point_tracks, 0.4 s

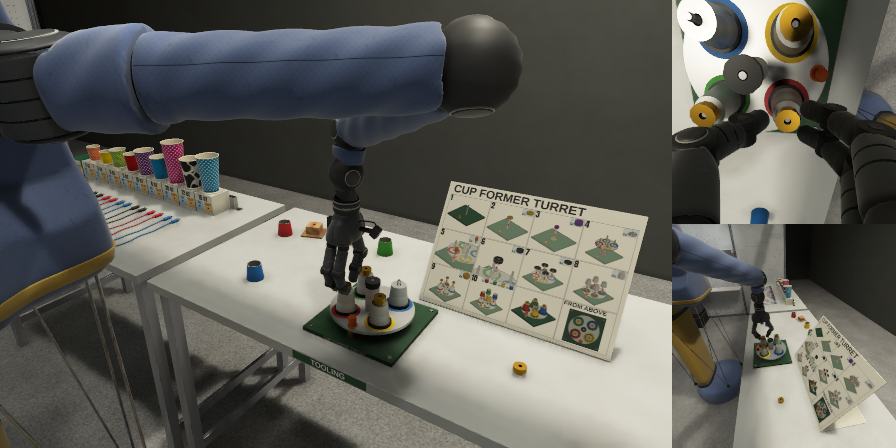R 26 132 1142, 2 91 41, -56 35 -75, 31, tips 0 -27 176, 15 26 178, -15 26 178. Base. Camera 710, -2 -91 -40
0: (345.6, 232.9, 1.093)
1: (351.7, 274.2, 1.162)
2: (340.0, 283.5, 1.123)
3: (0.000, -0.027, 0.176)
4: (0.015, 0.026, 0.178)
5: (-0.015, 0.026, 0.178)
base: (0.000, 0.000, 0.000)

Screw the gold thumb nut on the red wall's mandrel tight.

0: (344.2, 233.2, 1.094)
1: (342.3, 273.7, 1.166)
2: (346.8, 284.5, 1.120)
3: (0.000, -0.028, 0.176)
